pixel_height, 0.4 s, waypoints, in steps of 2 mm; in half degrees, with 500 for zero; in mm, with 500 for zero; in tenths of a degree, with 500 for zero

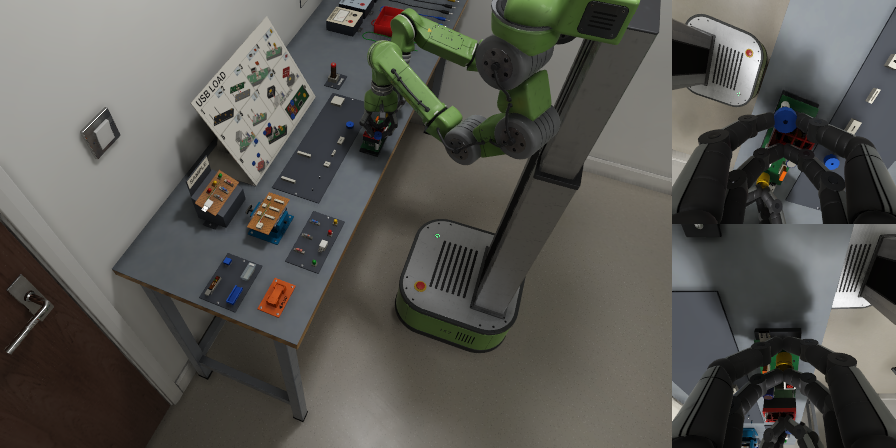R 163 1094 1227, -14 94 -33, 93 1 -37, 0, tips 18 -7 146, 18 6 146, -18 5 144, -18 -8 144. L 119 1066 1106, 0 100 -1, -100 0 5, 17, tips 19 17 145, 18 -15 146, -18 -4 146, -18 5 146. Base. Camera 1997, 0 81 58, 100 1 0

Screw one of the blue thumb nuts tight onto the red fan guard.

R389109448501500499500t500503499i500497499m500498501r500501501 L381129466500574499485t500473486i500539476m500539470r500461471 B500500500
